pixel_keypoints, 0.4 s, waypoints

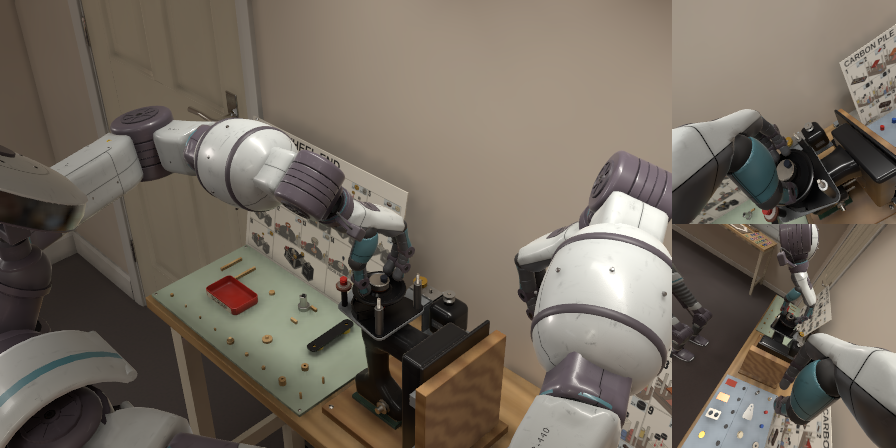R 299 136 1173, 14 89 43, -57 -29 77, 4, tips 22 40 153, 24 76 155, 8 54 93. L 73 88 1427, 5 83 56, -75 40 -53, 46, tips 21 -25 153, 34 -91 155, 9 -92 154. Base. Camera 1948, -4 -83 -56

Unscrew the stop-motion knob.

R711532500723651499706640502t500500500i499500500m500500500 L540487500529588501555564499t500498500i500502500m500501500 B500500500
